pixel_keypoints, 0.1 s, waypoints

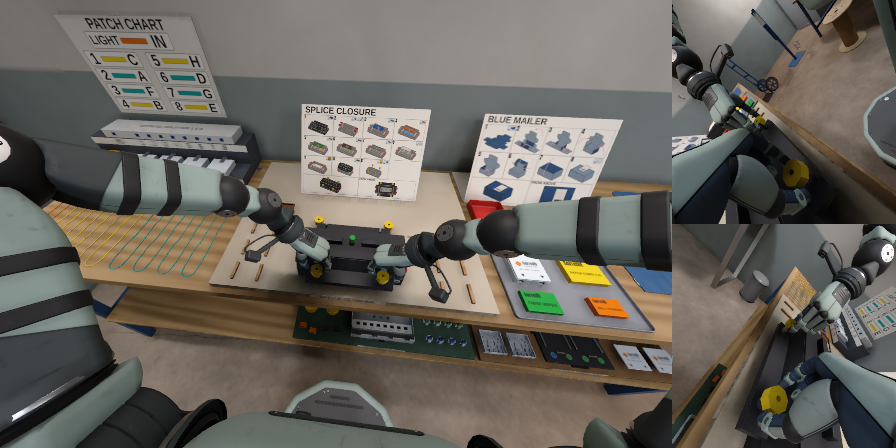R 112 124 531, 0 66 75, -92 -29 26, 20, tips 13 16 104, 13 62 105, 5 37 62, -9 34 55. L -49 106 545, 0 65 76, -97 -18 15, 20, tips 12 -16 104, 13 -62 105, 6 -36 62, -8 -34 55. Base. Head 6 49. Camera 585, 0 -66 -75

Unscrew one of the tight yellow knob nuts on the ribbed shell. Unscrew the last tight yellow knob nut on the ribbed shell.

R555532499551583494541569505t500500500i500500500m500500499r500500500 L476520499472556511487573487t499499500i500501500m500499499r500500500 B500500500 E501500
